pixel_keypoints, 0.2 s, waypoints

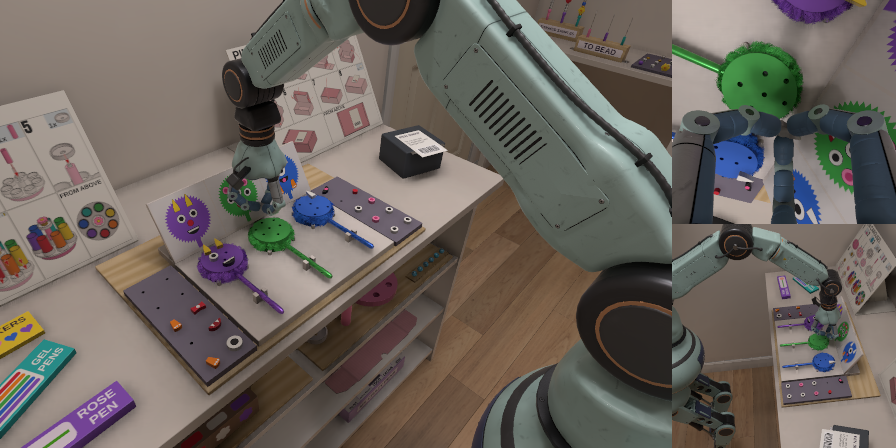R -140 -29 875, -4 79 62, -67 -48 57, 8, tips 0 -12 132, 10 6 132, -11 6 132. Base. Camera 606, 4 -78 -62

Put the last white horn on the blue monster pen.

R445381534451465535444459528t500504498i493497495m506497495 B500500500
